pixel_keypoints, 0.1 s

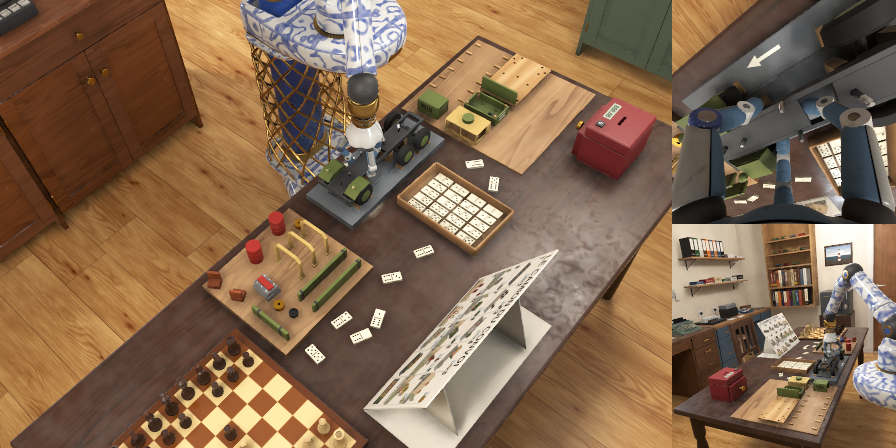R 74 -158 1759, 5 60 80, 98 13 -17, 52, tips 0 -35 146, 28 15 146, -31 17 146. Base. Camera 1398, -6 -59 -80

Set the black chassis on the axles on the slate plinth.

R527359502517406501539410503t499514496i493495498m515485494 B500500500
